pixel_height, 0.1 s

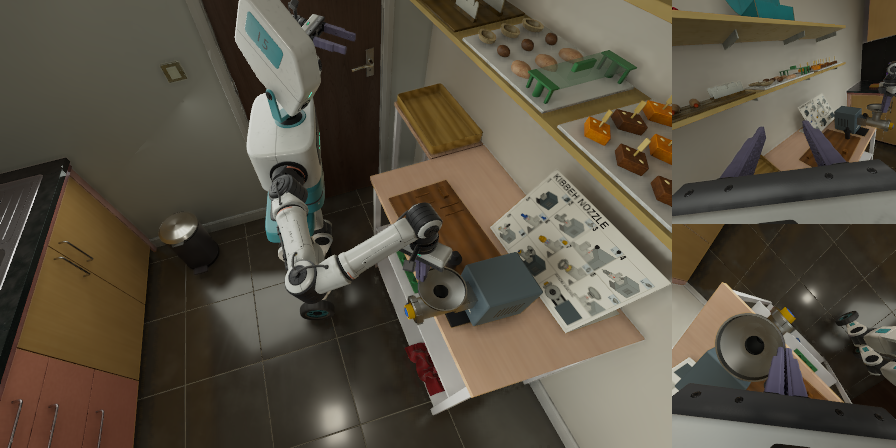R 158 835 389, 10 99 -4, -79 10 61, 2. L -15 552 1138, 89 17 -42, -43 6 -90, 69. Base. Camera 1075, -8 82 57, 100 10 0

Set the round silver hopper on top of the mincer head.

R420275234500500500498 L347042523 B500500500
